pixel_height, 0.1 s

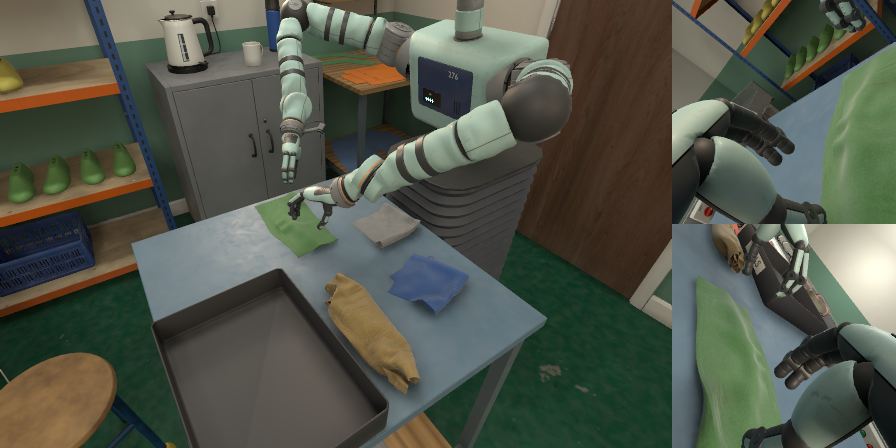R -123 504 873, -7 95 -30, -10 -31 -95, 46, tips 13 10 104, 18 68 105, 4 68 105. L -66 500 678, -31 95 8, 89 31 -33, 46, tips 13 -10 105, 18 -68 106, 3 -69 105. Base. Camera 576, -1 60 80, 100 1 0

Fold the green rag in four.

R292177075506486498501t500500500i500500500 L301216079498515493501t500500500i500500500 B500500500
